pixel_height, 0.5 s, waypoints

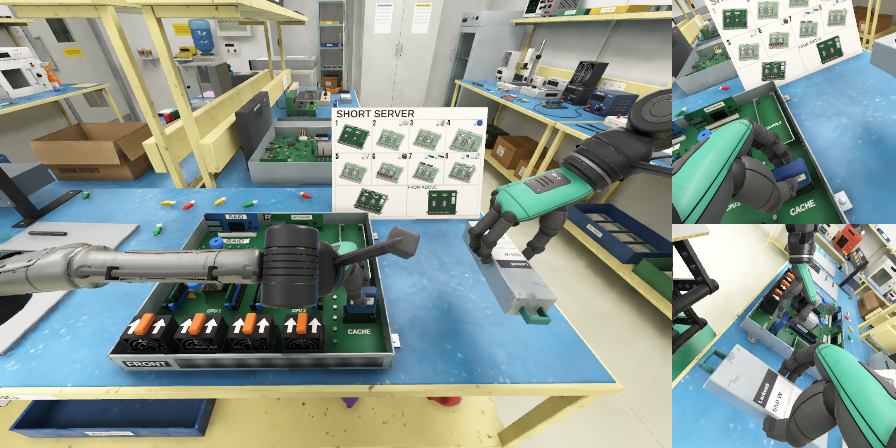R 266 281 286, 0 100 -1, -100 0 3, 49, tips 16 14 124, 24 77 125, 6 77 126, -10 43 56, -22 42 51. L 42 347 262, 35 93 0, 1 0 -100, 13, tips 15 -32 124, 23 -60 125, 6 -60 125, -10 -43 56, -22 -42 51. Base. Camera 434, 0 61 79, 100 0 0

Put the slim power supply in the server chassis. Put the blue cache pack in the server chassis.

R504251155500500500485t501521497i499490499m499490497r500500500l501499501 L359293081500498500487t502482494i499509497m500509496r500500500l500500500 B500500500
